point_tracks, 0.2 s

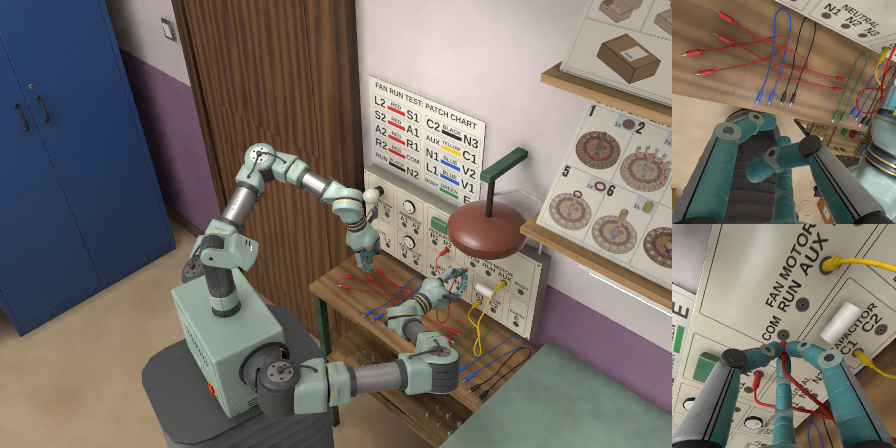R 356 145 1897, 75 -46 48, 7 77 63, 6, tips 0 -10 146, 9 5 147, -11 6 146. L 109 114 1948, 33 73 60, 94 -25 -21, 29, tips 0 -29 103, 17 -9 147, -17 -10 147. Base. Camera 1551, -7 -77 -63
0: (430.6, 295.1, 1.839)
1: (459.4, 270.5, 1.888)
2: (459.0, 277.0, 1.905)
3: (0.000, -0.010, 0.146)
4: (0.009, 0.005, 0.147)
5: (-0.011, 0.006, 0.146)
10: (359.6, 232.3, 1.876)
11: (379.9, 259.7, 1.943)
12: (364.1, 263.7, 1.953)
13: (0.000, -0.029, 0.103)
14: (0.017, -0.009, 0.147)
15: (-0.017, -0.010, 0.147)
base: (0.000, 0.000, 0.000)

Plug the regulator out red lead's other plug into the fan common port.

0: (434.3, 291.8, 1.848)
1: (462.8, 267.6, 1.897)
2: (462.4, 273.7, 1.913)
3: (0.000, 0.006, 0.137)
4: (-0.011, -0.009, 0.132)
5: (0.009, -0.006, 0.132)
10: (359.6, 232.3, 1.876)
11: (380.0, 259.7, 1.943)
12: (364.1, 263.7, 1.953)
15: (-0.017, -0.009, 0.147)
